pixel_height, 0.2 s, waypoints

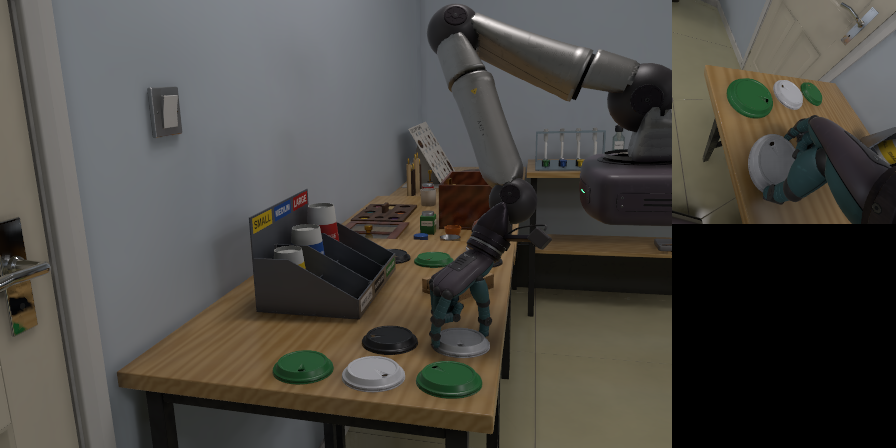R 182 409 926, 0 100 0, -93 0 -38, 53, tips 15 0 125, 15 92 126, 7 44 74, -10 41 65, -21 39 59. Base. Camera 427, -1 22 97, 100 5 0

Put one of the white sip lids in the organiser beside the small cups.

R458322038500501500484t500505500i501494500m500500496r500500496l501501496 B500500500
